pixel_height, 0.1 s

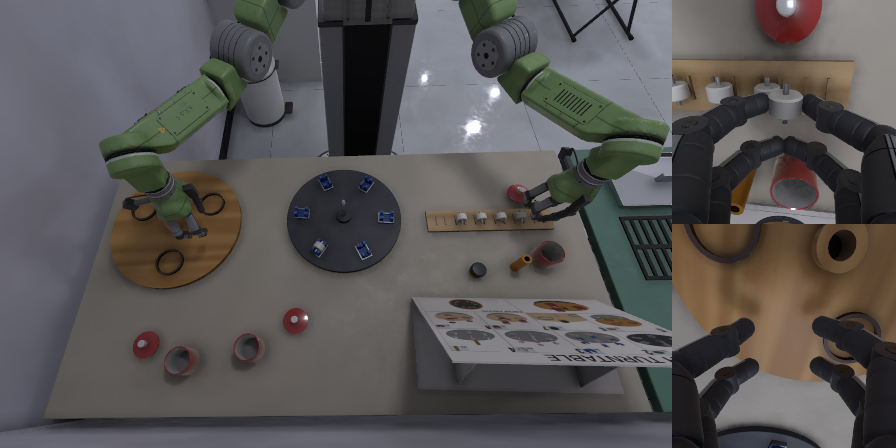R -361 689 341, 0 100 0, -28 0 96, 43, tips 18 -30 147, 18 30 147, -18 29 146, -18 -30 146. L 470 706 363, -9 100 0, 100 9 -2, 20, tips 18 19 146, 18 -18 146, -18 -6 142, -18 6 142. Base. Camera 774, -3 90 43, 100 3 0

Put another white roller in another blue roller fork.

R193220084500500500501i500500500r500500500 L516205074499509499485t500487495i500518492m500507497r500493497 B500500500
